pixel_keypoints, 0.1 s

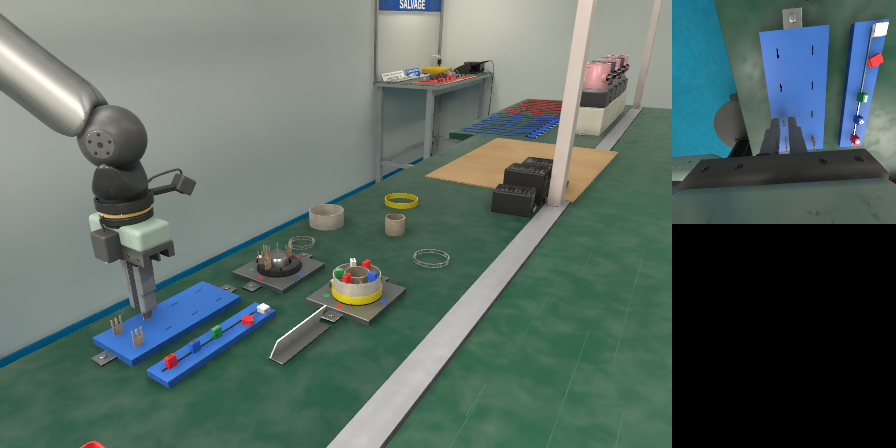R -264 104 677, 1 93 38, 82 21 -54, 12. Base. Camera 386, -1 -93 -37

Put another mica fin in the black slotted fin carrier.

R292493503301608503314618503 B500500500
